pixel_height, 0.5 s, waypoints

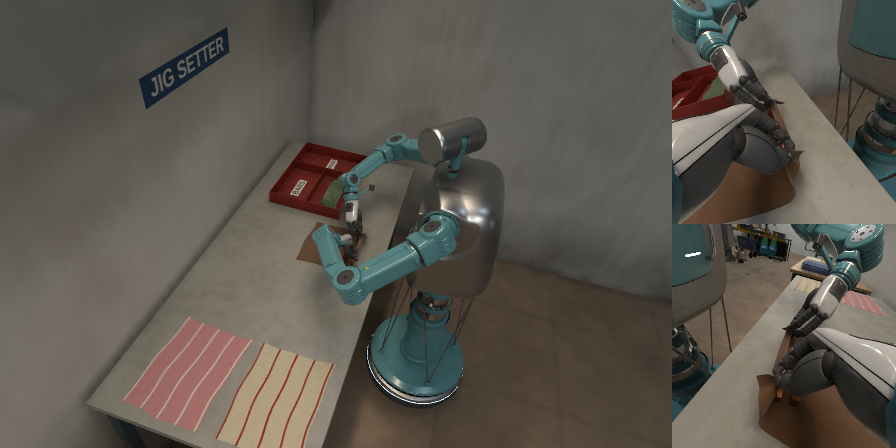R 182 1229 1357, 44 89 -14, -39 5 -92, 0, tips 14 46 122, 21 56 125, 4 56 124. L 145 1235 1216, 44 89 -14, -21 -5 -98, 0, tips 17 -45 122, 23 -58 125, 4 -56 123. Base. Camera 1292, 4 66 75, 100 -6 0

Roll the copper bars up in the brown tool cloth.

R357230059496500487500t504515493i499485494m500494497 L349255055496500489500t500485493i498515494m500503499 B500500500
